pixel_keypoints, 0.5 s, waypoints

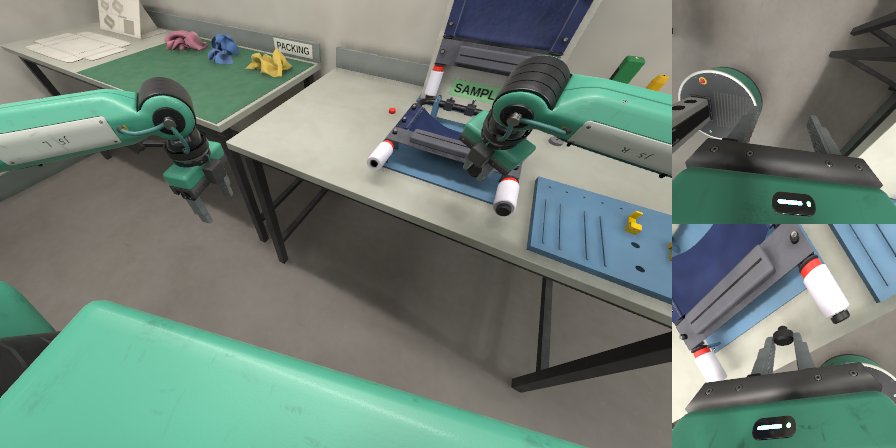R 302 -118 549, 17 29 94, 60 73 -33, 28. L -258 -44 551, 0 63 78, 27 -75 61, 72. Base. Head 15 51. Camera 1293, 0 -63 -78

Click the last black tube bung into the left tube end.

R553370567557393543566399561 L357399500392447500369491500 B500500500
